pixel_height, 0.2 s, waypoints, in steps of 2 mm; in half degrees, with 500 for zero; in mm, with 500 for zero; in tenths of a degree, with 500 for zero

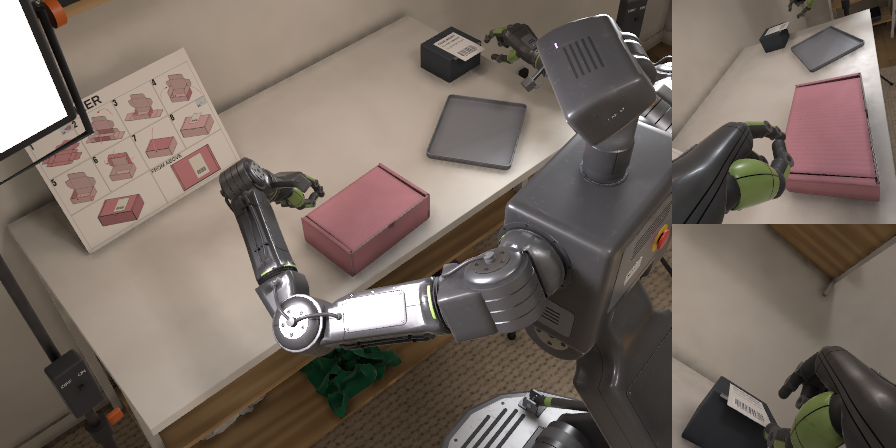R 297 1104 1651, -53 58 63, -36 -82 45, 17, tips 15 24 124, 15 69 125, 6 43 74, -10 40 66, -21 39 59. L -155 1077 1074, 21 98 -4, -29 3 -96, 0, tips 33 -78 95, 29 -110 121, 6 -40 64, -10 -37 59, -22 -38 54. Base. Camera 2017, -6 72 70, 100 9 0

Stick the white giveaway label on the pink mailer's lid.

R490048454502500501500t501500500i500500500m500500499r500500500l500500500 L304215470500500500500t500500500i500500500m500500500r500500500l500500500 B500500500
